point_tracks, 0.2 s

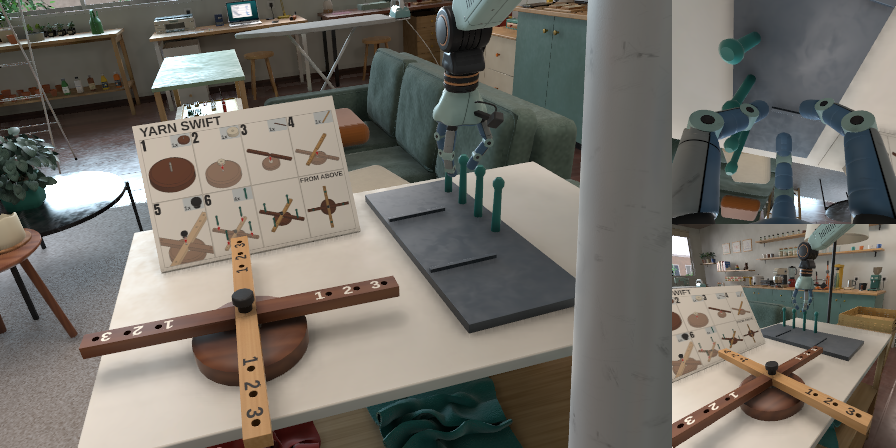R 235 -117 975, 9 84 54, -100 7 6, 36, tips 0 -26 147, 23 13 147, -22 13 147. Base. Camera 531, -9 -88 -47
0: (459.1, 102.5, 0.911)
1: (471.1, 161.5, 0.973)
2: (442.0, 163.7, 0.977)
3: (0.000, -0.026, 0.147)
4: (0.023, 0.013, 0.147)
5: (-0.022, 0.013, 0.147)
base: (0.000, 0.000, 0.000)

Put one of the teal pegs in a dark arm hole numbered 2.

0: (473.9, 97.4, 0.930)
1: (484.1, 155.2, 0.995)
2: (456.0, 158.2, 0.994)
